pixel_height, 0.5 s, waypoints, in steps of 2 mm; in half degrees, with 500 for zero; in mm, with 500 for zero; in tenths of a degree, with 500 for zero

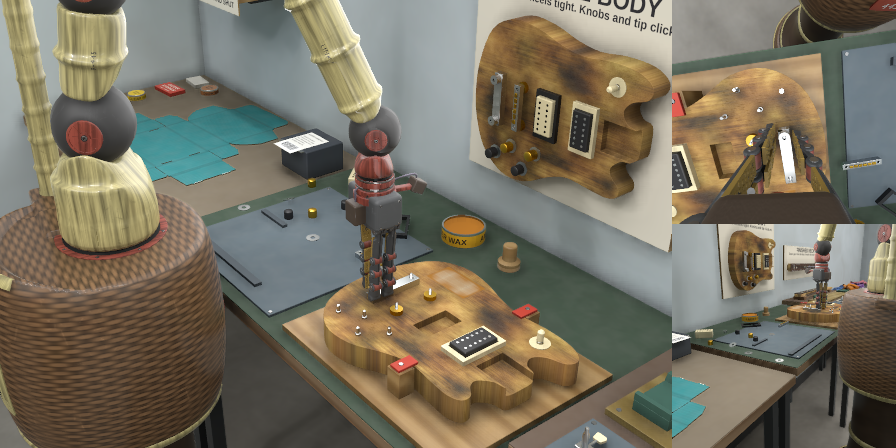R 49 779 1234, 0 100 0, -49 0 87, 27. Base. Camera 1695, -1 47 88, 100 2 0

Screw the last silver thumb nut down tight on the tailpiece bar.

R373273465500499500505 B500500500
